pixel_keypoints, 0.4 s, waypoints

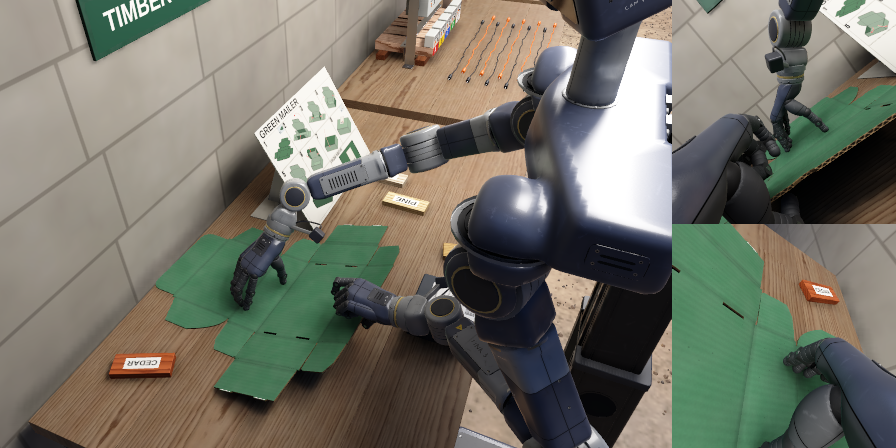R -162 153 1246, -2 78 62, -71 43 -56, 95, tips 15 -7 124, 21 103 125, 4 102 125, -13 103 122, -28 100 104. L 21 175 1134, -50 45 74, 71 71 4, 27, tips 16 -18 106, 16 -76 108, 6 -44 74, -10 -40 66, -21 -39 60. Base. Camera 1767, -1 -78 -63

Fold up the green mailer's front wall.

R436528478460570481418610476t500499501i500500500m500501500r500501500l500501500 L542617526520660523506640525t501499500m500500500r500500500l500500500 B500500500
